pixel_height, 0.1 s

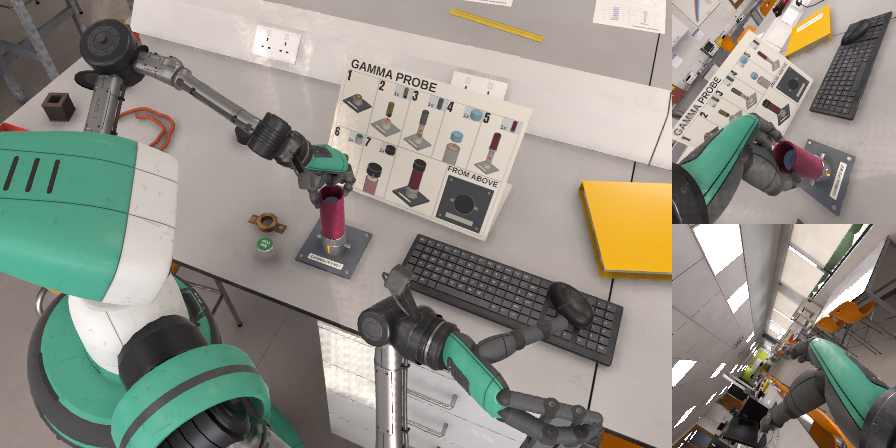R 232 581 262, 98 -17 2, 1 -10 -99, 96, tips 15 -12 123, 21 106 124, 4 106 125, -13 107 122, -28 104 102. L -36 847 756, 0 100 0, -89 0 -47, 29, tips 16 -15 124, 15 -74 125, 6 -43 67, -10 -41 59, -21 -40 53. Base. Camera 1019, -3 78 63, 100 4 0

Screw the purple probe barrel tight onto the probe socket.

R571369438500500500500 L332194174500552499485t500475495i503523494m500500498r500499499l500500499 B500500500
